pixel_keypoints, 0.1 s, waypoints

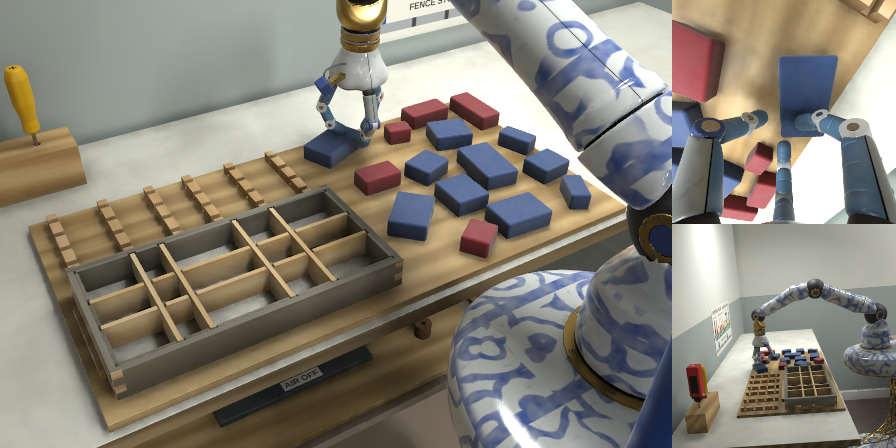R 33 -152 1164, -2 79 61, -39 -57 72, 37, tips 0 -29 145, 20 12 140, -23 13 144. Base. Camera 1427, 0 -80 -60

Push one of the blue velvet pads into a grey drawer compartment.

R520250495531374481507332508t500485502i529517508m484509502 B500500500
